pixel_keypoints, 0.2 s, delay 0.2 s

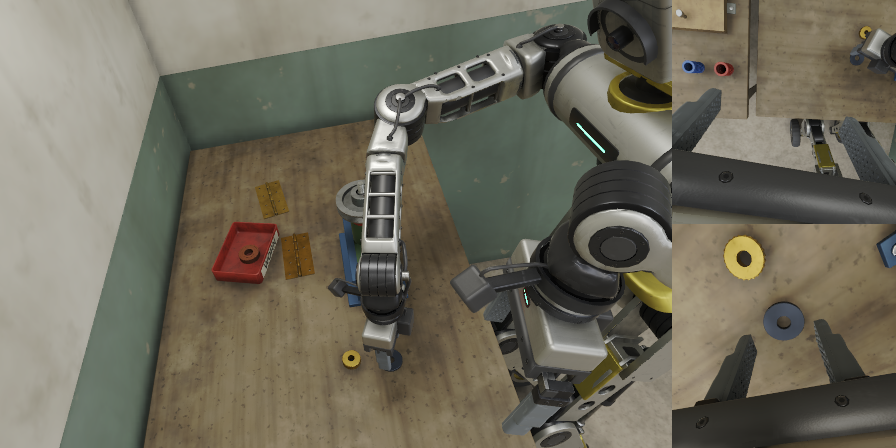R 93 218 924, 14 68 72, 29 -72 63, 55. L 167 136 512, -14 68 72, 5 -72 69, 110. Base. Camera 1648, -14 -69 -71

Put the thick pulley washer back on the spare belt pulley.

R547630508547714507556660507 L724599499 B500500500
